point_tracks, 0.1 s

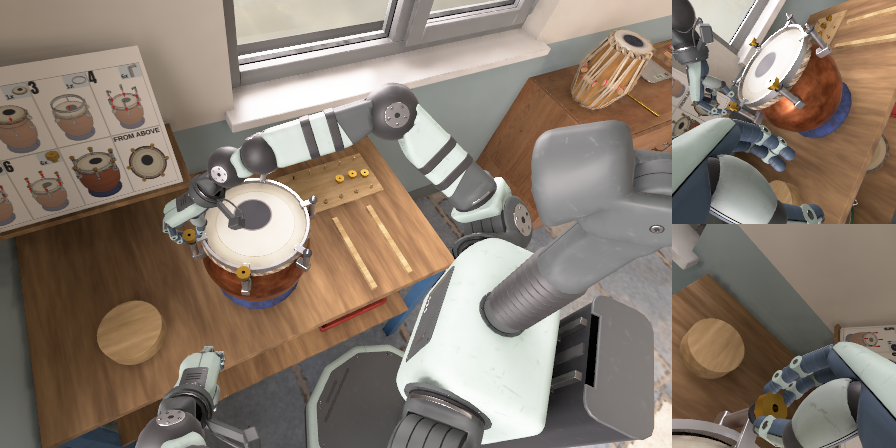R -297 23 804, -13 54 83, -95 17 -26, 17, tips 12 22 104, 21 51 105, 3 54 105, -8 36 47. L -193 255 634, -10 54 84, 9 84 -53, 43, tips 13 -12 105, 20 -67 105, 5 -67 105, -8 -34 55. Base. Camera 1012, 13 -54 -83
0: (175.6, 199.7, 0.704)
1: (197.5, 232.9, 0.809)
2: (178.1, 236.2, 0.799)
3: (0.012, 0.022, 0.104)
4: (0.021, 0.051, 0.105)
5: (0.003, 0.054, 0.105)
6: (-0.008, 0.036, 0.047)
10: (199.4, 364.9, 0.533)
11: (212.0, 404.5, 0.617)
12: (214.8, 362.6, 0.650)
13: (0.013, -0.012, 0.105)
14: (0.020, -0.067, 0.105)
15: (0.005, -0.067, 0.105)
16: (-0.008, -0.034, 0.055)
base: (0.000, 0.000, 0.000)

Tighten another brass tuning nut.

0: (175.8, 198.6, 0.705)
1: (193.8, 232.7, 0.807)
2: (182.4, 234.4, 0.802)
3: (0.021, 0.051, 0.092)
4: (0.017, 0.034, 0.098)
5: (0.004, 0.038, 0.098)
10: (199.7, 364.1, 0.534)
11: (212.2, 403.9, 0.617)
12: (215.0, 362.1, 0.651)
14: (0.020, -0.068, 0.105)
15: (0.005, -0.068, 0.105)
16: (-0.008, -0.033, 0.055)
